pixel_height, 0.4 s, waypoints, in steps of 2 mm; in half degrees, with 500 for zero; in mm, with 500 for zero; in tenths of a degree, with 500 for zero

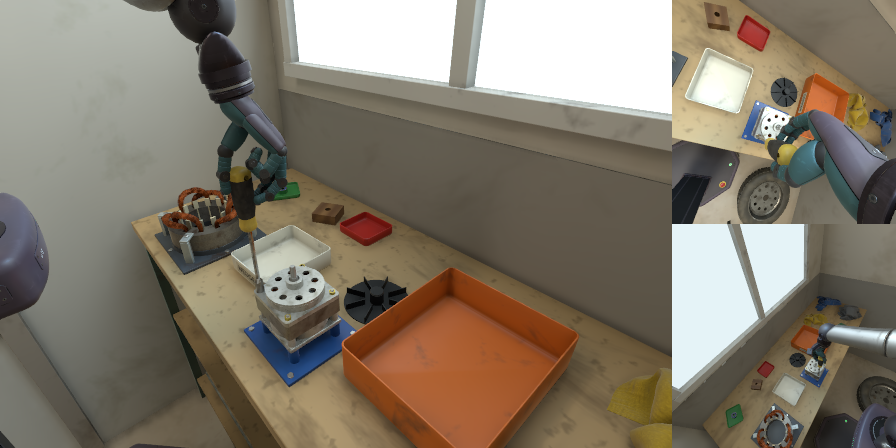R -152 240 510, -40 88 -24, 82 47 33, 33, tips 15 24 124, 24 72 125, 6 72 125, -10 43 56, -22 42 51. Base. Camera 1360, -3 51 86, 100 5 0

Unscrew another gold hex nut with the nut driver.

R240189560500364501486t500514497i499490498m500490497r500500500l501499501 B500499500
